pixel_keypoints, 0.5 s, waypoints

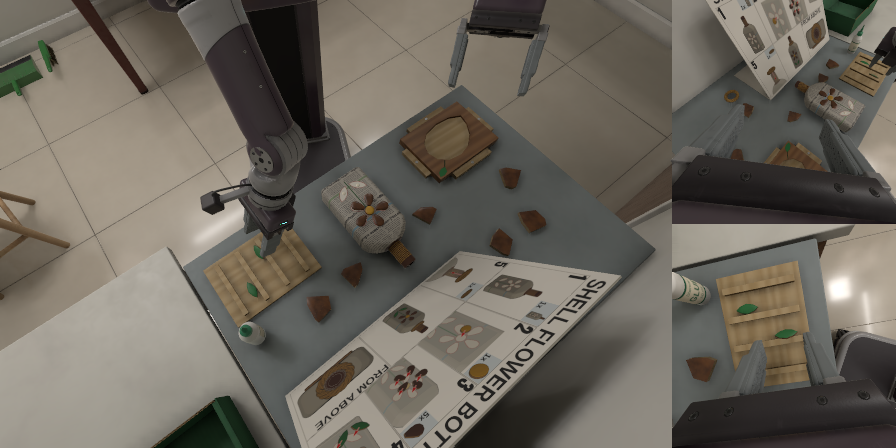R -139 25 650, -27 57 77, -60 -73 33, 47. L 238 -222 557, -17 95 25, -92 -25 30, 94. Base. Camera 675, -2 -39 -92

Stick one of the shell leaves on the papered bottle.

R427484565427560554409521552 L672162500 B500500500
